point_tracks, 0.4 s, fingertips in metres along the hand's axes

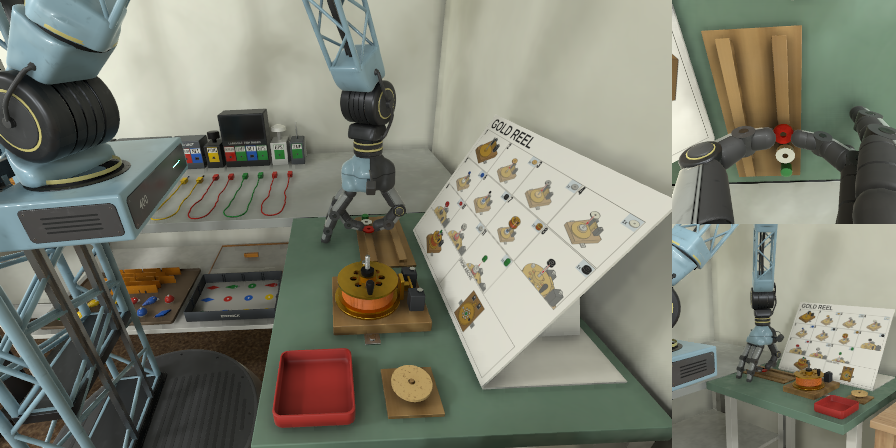R 74 10 806, 4 88 47, -100 0 9, 18, tips 0 -23 158, 30 95 177, 0 19 160, -30 95 176. Camera 420, -4 -88 -47
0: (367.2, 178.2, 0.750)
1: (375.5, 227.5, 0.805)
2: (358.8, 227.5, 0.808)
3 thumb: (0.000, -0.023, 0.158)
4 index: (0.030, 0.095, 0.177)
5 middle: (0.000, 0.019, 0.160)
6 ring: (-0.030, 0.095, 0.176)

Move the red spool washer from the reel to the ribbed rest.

0: (366.8, 182.2, 0.753)
1: (372.1, 230.9, 0.809)
2: (361.9, 230.9, 0.811)
3 thumb: (0.000, -0.019, 0.156)
5 middle: (0.000, 0.014, 0.158)
6 ring: (-0.030, 0.095, 0.177)
